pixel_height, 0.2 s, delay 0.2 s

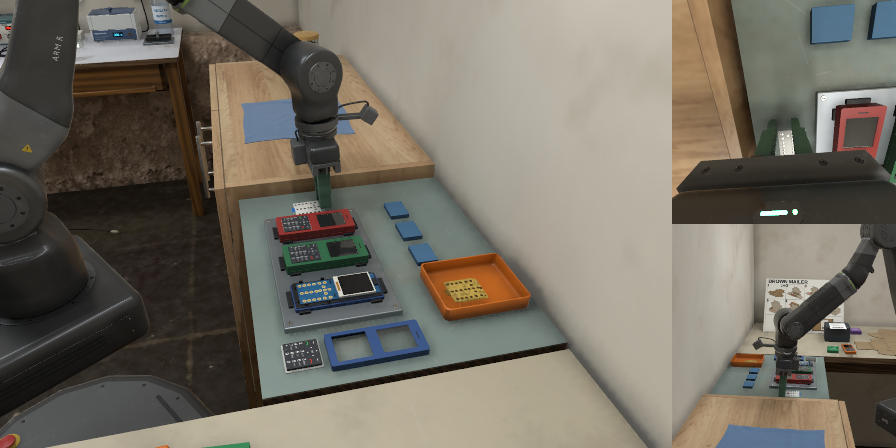R -27 457 779, 5 100 1, 23 0 -97, 20. Camera 469, -1 55 83, 100 1 0

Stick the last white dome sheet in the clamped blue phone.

R313198011500500500500
